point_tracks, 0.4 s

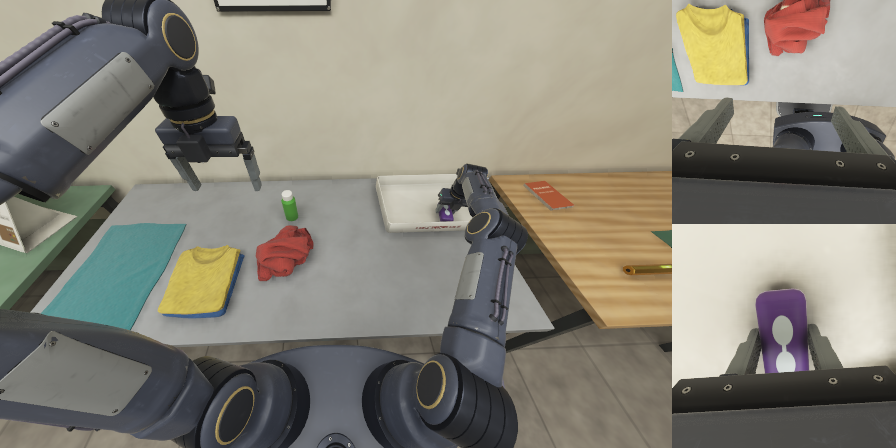R 457 -56 937, 3 47 88, 99 11 -9, 50. L -214 -79 436, 0 64 77, 100 0 0, 110. Base. Head 0 50. Camera 709, 0 -64 -77
0: (457.1, 192.9, 0.831)
1: (435.7, 208.8, 0.941)
2: (452.9, 210.5, 0.934)
10: (195.3, 121.1, 0.344)
11: (258.2, 182.3, 0.436)
12: (191.4, 182.3, 0.436)
base: (0.000, 0.000, 0.000)
head: (0.001, 0.872)

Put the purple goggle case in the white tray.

0: (457.0, 192.8, 0.831)
1: (432.7, 208.5, 0.942)
2: (455.6, 210.8, 0.933)
10: (195.3, 121.1, 0.344)
11: (258.3, 182.2, 0.436)
12: (191.5, 182.2, 0.436)
head: (0.002, 0.870)
